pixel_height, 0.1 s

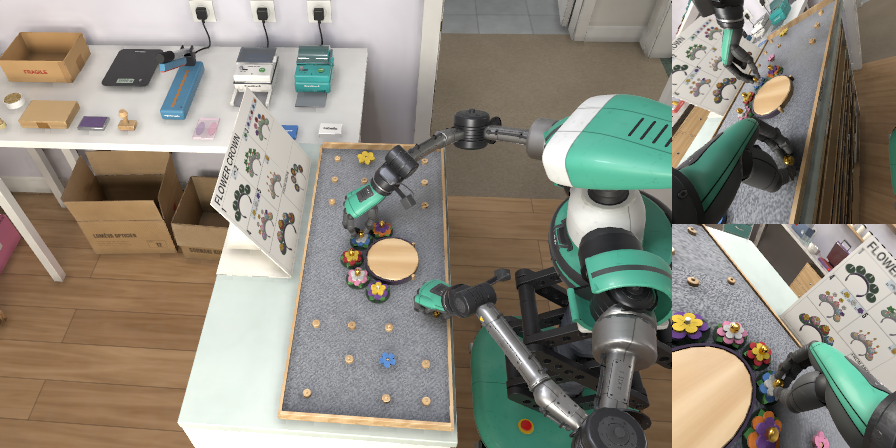R 12 1142 948, 0 100 0, -96 0 -26, 7, tips 15 35 125, 24 60 125, 6 55 126, -10 43 56, -22 42 51. L 178 1167 720, 1 100 0, 58 0 -81, 16, tips 15 -31 125, 24 -62 126, 6 -62 125, -10 -40 66, -21 -39 60. Base. Camera 1190, -3 76 65, 100 5 0

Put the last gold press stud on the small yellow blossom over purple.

R360230048500500500502t500499500i500501500m500501500r500500500l500500500 L436311023500500500491t500495500i500507499m500505500r500500500l500500500 B500500500
